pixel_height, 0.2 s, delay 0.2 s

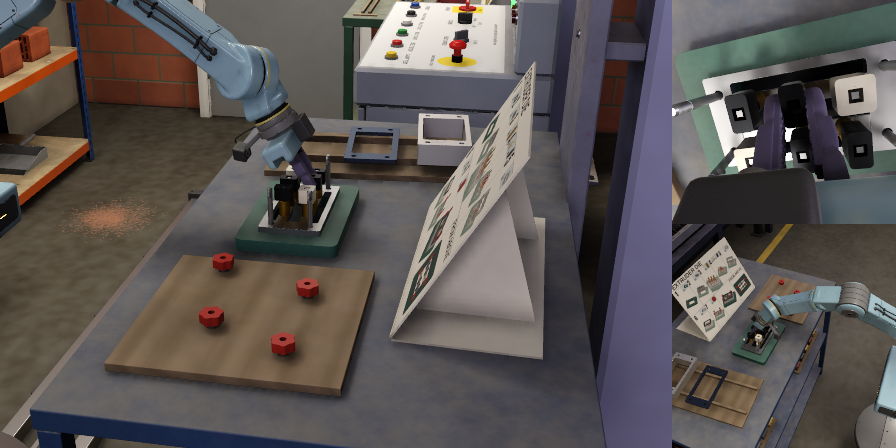R -39 534 1309, 51 86 -9, -18 0 -98, 15. Base. Camera 615, 0 43 90, 100 0 0

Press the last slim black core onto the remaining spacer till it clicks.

R311179075500500500486 B500500500
